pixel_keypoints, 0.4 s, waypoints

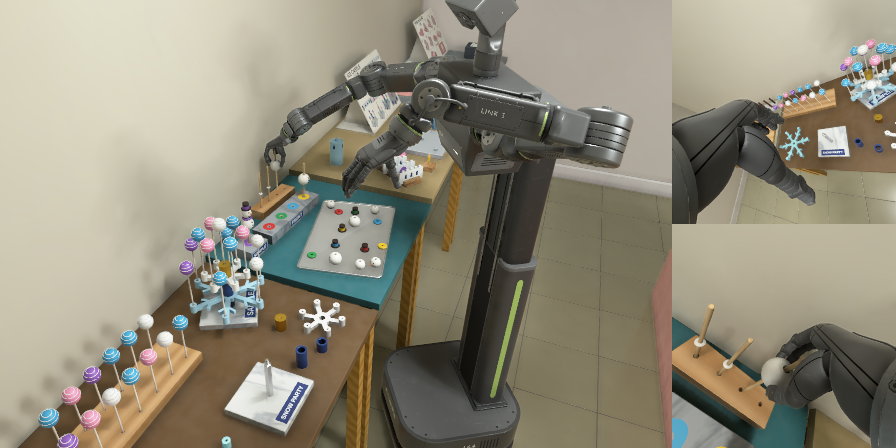R -215 -218 1967, -1 83 56, -90 -25 36, 31, tips 12 18 104, 20 62 105, 5 62 105, -9 36 47, -19 35 43. L 70 -73 1057, 0 83 56, 98 -9 15, 81, tips 13 10 103, 18 -89 104, 3 -90 105, -11 -90 102, -24 -88 86. Base. Camera 1058, 0 -83 -56

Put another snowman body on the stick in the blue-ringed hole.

R452369462455420461450414465t502518496i499490498m500492498r500500500l500500500 L538356500 B500500500
